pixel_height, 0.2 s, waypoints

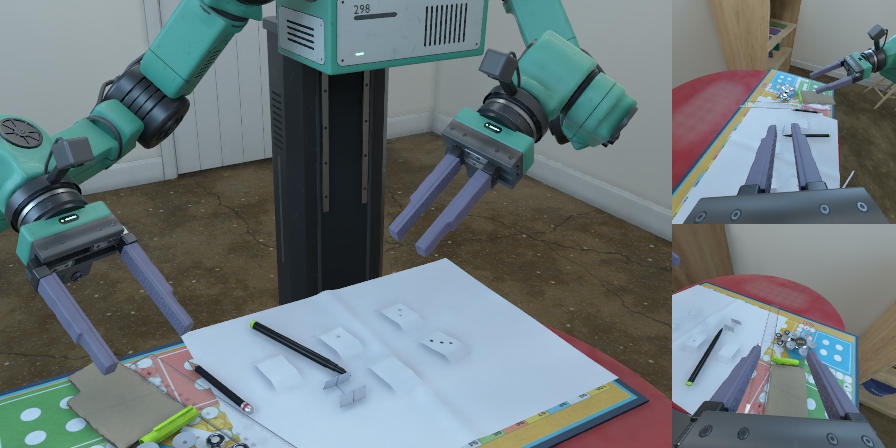R -168 347 490, 64 53 -56, -64 -3 -77, 67. L 74 287 573, -64 53 -55, -73 -21 65, 21. Camera 430, 0 43 90, 100 0 0

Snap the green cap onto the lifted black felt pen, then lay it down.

R151377054505503501500 L367273119516499493500
